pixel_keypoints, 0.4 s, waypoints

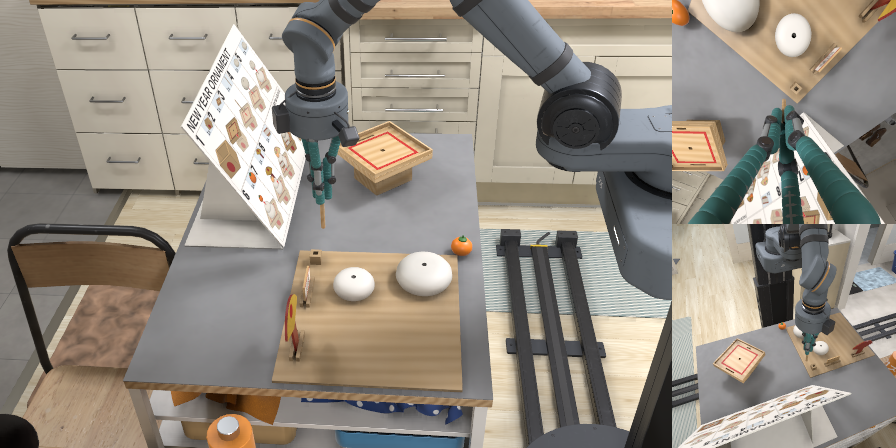R -25 -53 1293, 3 78 62, -21 61 -76, 6. Camera 892, -5 -79 -62

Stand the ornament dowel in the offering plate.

R524273572526356565522364571
